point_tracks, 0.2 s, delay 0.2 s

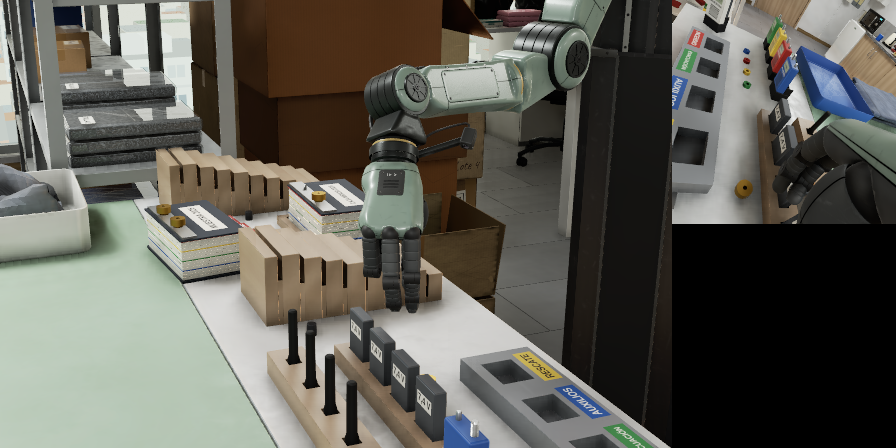R 92 85 1252, 6 94 35, -18 35 -92, 46, tips 19 23 149, 30 89 150, 9 88 150, -13 49 80. Base. Camera 583, -1 -95 -31
0: (402.3, 201.2, 1.211)
1: (408.0, 277.3, 1.283)
2: (402.3, 298.1, 1.222)
3: (0.019, 0.023, 0.149)
4: (0.030, 0.089, 0.150)
5: (0.009, 0.088, 0.150)
6: (-0.013, 0.049, 0.080)
base: (0.000, 0.000, 0.000)

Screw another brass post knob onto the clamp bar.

0: (422.5, 215.2, 1.170)
1: (417.2, 295.2, 1.239)
2: (426.9, 315.9, 1.177)
3: (0.019, 0.024, 0.148)
4: (0.031, 0.089, 0.150)
